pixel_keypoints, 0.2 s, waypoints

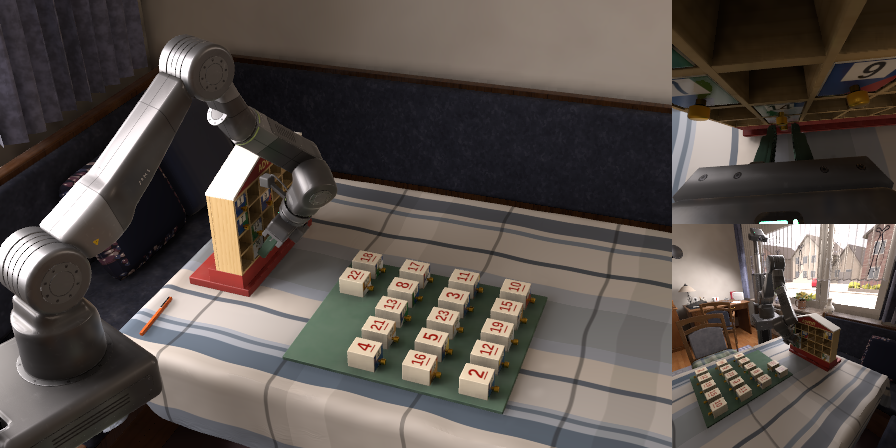R -151 52 1958, -49 59 64, 40 -50 77, 21. Base. Camera 1134, -5 -85 -52

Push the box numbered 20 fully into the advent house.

R472487491438549485454523498 B500500500
